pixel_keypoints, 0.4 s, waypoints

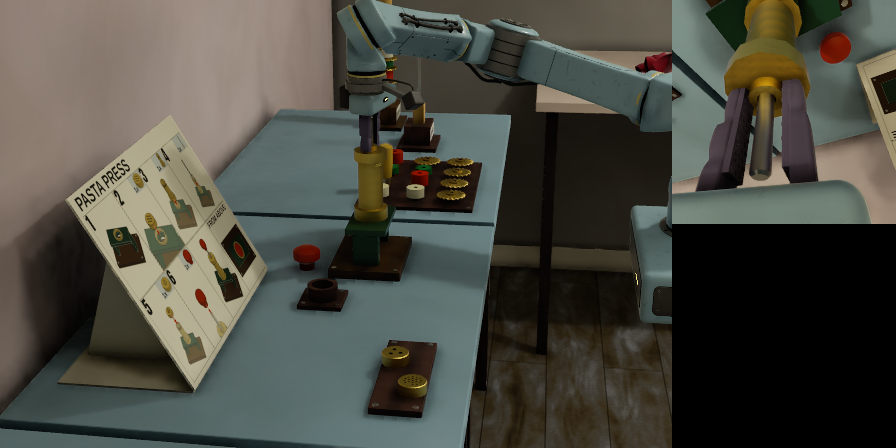R 52 -134 1850, 2 94 34, -43 32 -85, 21. Camera 727, -2 -94 -34

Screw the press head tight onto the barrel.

R526271504533376496521378513
